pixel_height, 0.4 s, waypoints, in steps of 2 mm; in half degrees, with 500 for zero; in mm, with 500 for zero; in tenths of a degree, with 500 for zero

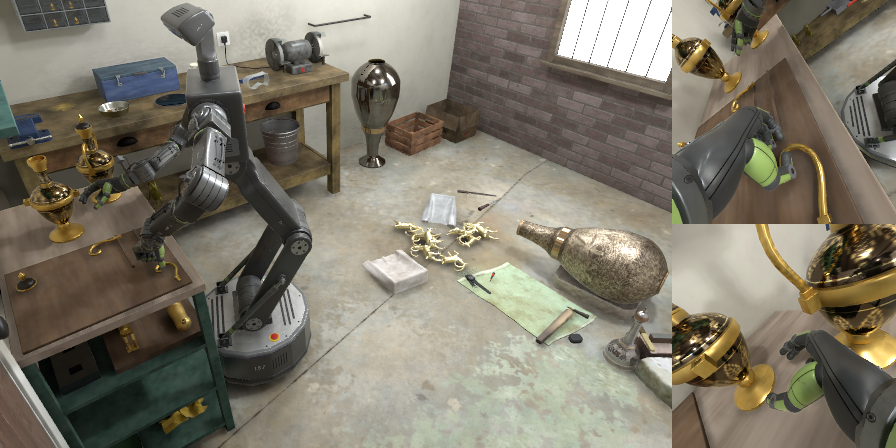R -904 916 1433, -49 46 -74, -83 0 55, 65, tips 15 7 124, 24 87 126, 7 87 125, -10 40 66, -22 39 60. L -575 966 1143, 0 100 0, 68 0 -73, 10, tips 17 -29 107, 18 -64 108, 6 -43 74, -10 -40 66, -22 -39 60. Base. Camera 1785, 0 58 82, 100 0 0

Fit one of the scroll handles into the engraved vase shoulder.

R089202435500500500501t500500500i500500500m500500500r500500500l500500499 L158267402500500500501t500500500i499500500m500500500r500501499l500500499 B500500500
